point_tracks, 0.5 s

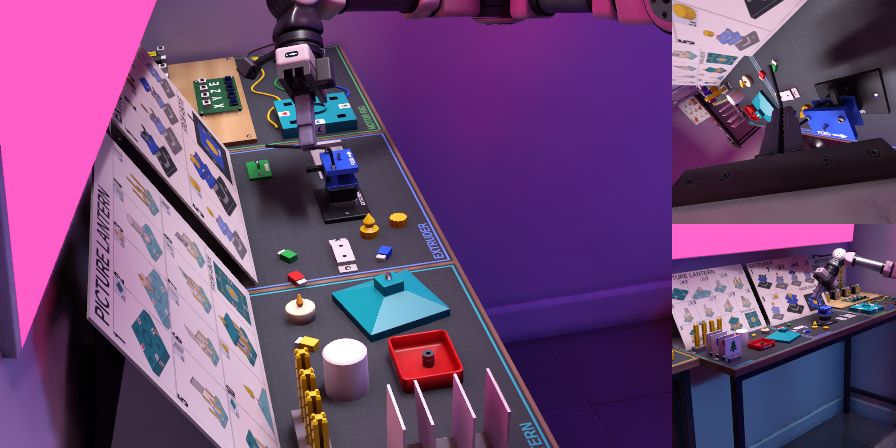R -39 -116 1556, 10 96 -28, 20 25 95, 3. Camera 763, -7 -87 -48
0: (299.4, 60.3, 1.589)
1: (305.0, 136.8, 1.545)
2: (308.8, 142.1, 1.567)

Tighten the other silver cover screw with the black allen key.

0: (300.2, 53.8, 1.584)
1: (306.8, 130.8, 1.542)
2: (310.0, 135.6, 1.562)
